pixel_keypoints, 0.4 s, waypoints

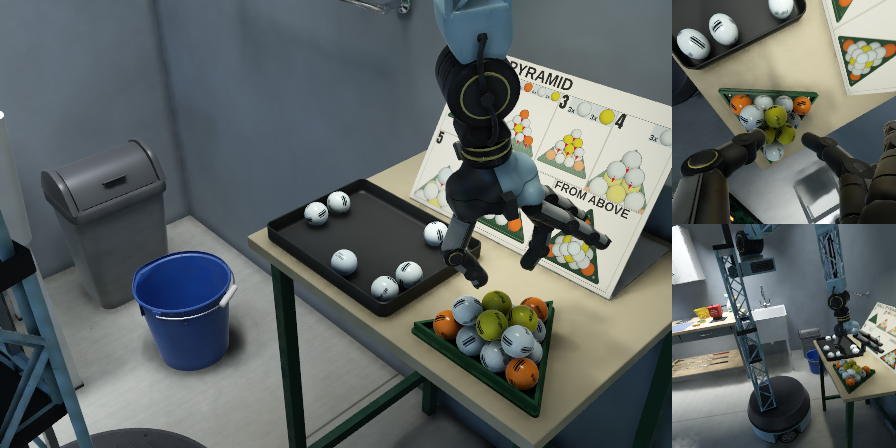R 225 54 970, 24 78 58, 95 -32 3, 47, tips 0 -36 176, 30 124 157, 0 34 178, -30 124 158. Camera 736, -3 -83 -56

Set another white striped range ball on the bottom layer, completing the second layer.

R613398639607505631650483627t500500500i500500500m500499500r500501500
